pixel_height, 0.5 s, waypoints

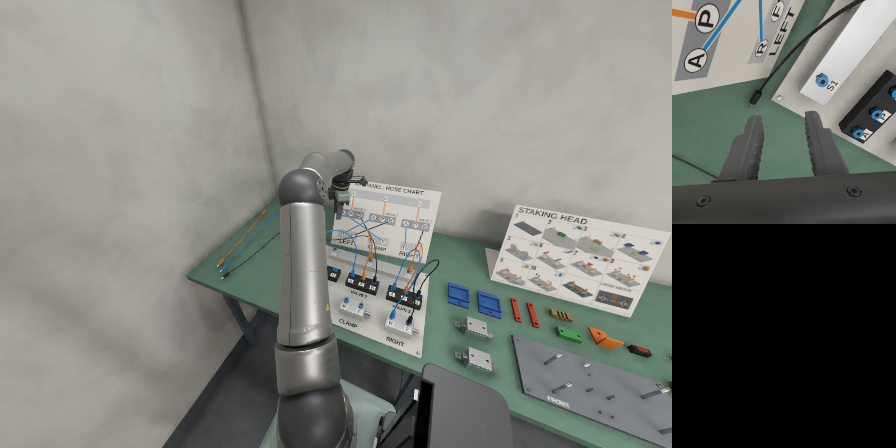R 6 539 734, -9 100 -2, 25 1 -97, 33. Base. Head -67 39. Camera 729, 0 63 78, 100 0 0

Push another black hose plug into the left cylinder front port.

R327220149501570527500 B500500500
